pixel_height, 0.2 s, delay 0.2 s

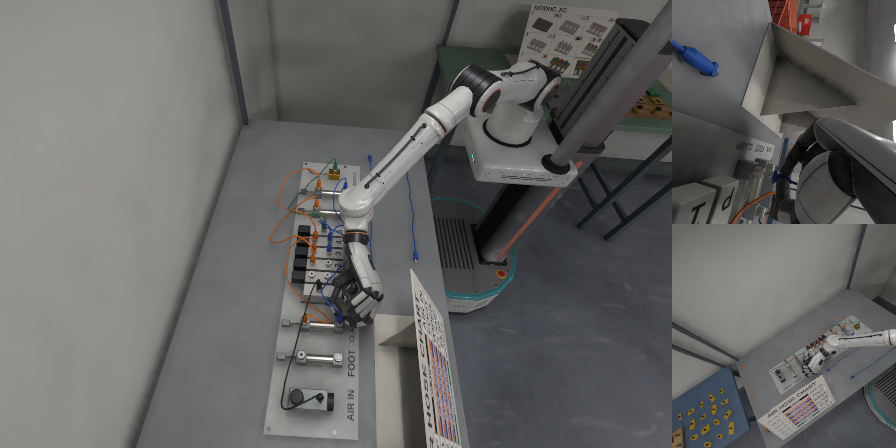R 55 817 308, -56 53 -64, 74 -4 -67, 0, tips 24 52 155, 26 79 157, 9 64 89, -14 61 79, -31 60 72. Base. Camera 903, 5 80 59, 100 -6 0

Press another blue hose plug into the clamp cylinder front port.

R338321072499500500500t500506497i501494497m500500500r500500500l501500500 B500500500
